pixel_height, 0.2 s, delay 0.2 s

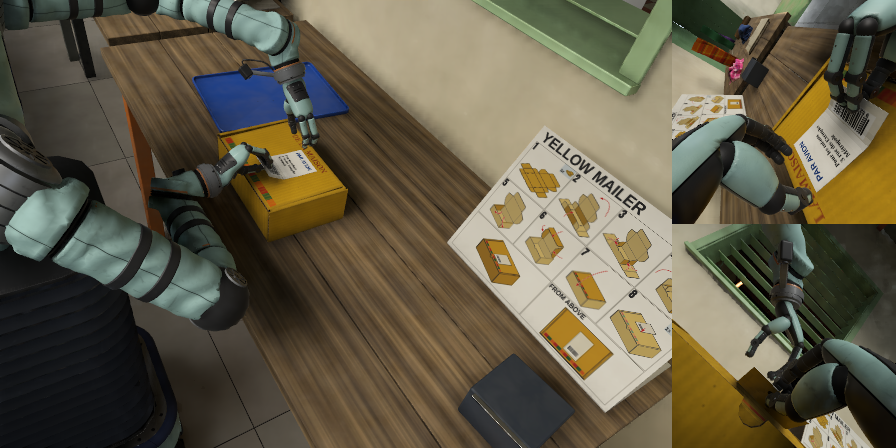R -65 671 828, 70 52 49, 42 -86 30, 0, tips 14 33 104, 17 42 105, 4 42 105. L 2 642 895, 11 99 6, -56 1 83, 38, tips 13 -14 104, 18 -65 106, 3 -64 105. Base. Camera 776, 8 70 71, 99 -12 0

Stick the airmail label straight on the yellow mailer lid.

R264163105500500500501t500507498i500497498m500498499 L302156100500500500499t500499500i499500500m500500500 B500500500
